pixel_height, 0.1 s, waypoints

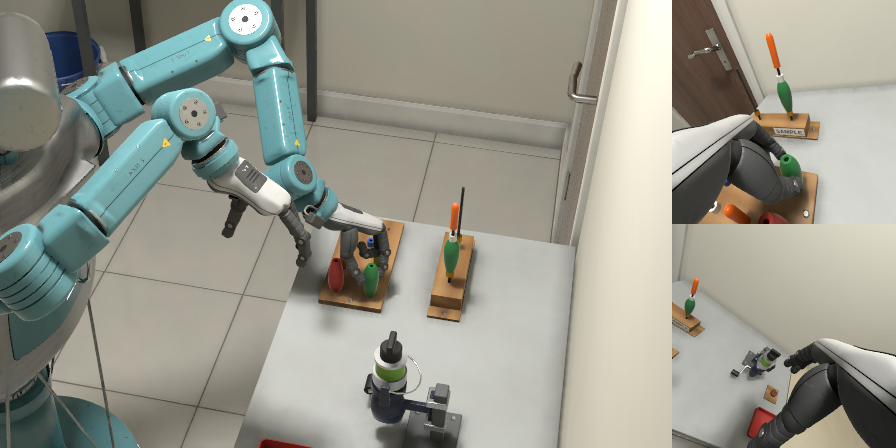R -90 1049 1154, 0 100 0, 91 0 -40, 96, tips 15 -12 123, 21 106 124, 4 106 125. L 69 1313 1367, 18 91 -38, -90 0 -44, 10, tips 15 -29 124, 15 -63 126, 7 -44 68. Camera 1374, 1 66 75, 100 -1 0

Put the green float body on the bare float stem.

L371264080499501499490t502484496i502516495m500500498
